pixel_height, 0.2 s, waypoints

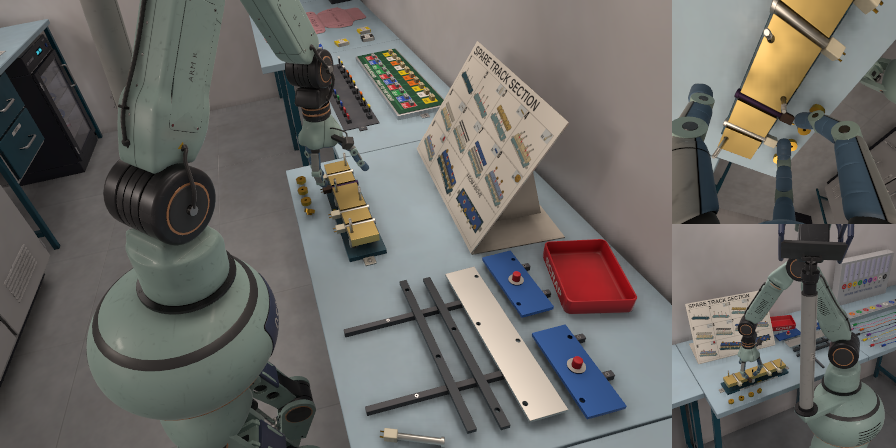R -99 594 901, -1 100 -1, -98 -1 -21, 75, tips 0 -90 143, 20 11 146, -20 12 146. Base. Camera 677, -8 63 77, 99 13 0

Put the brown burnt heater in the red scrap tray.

R327182061500500500499t500500500i500500500m500500500 B500500500
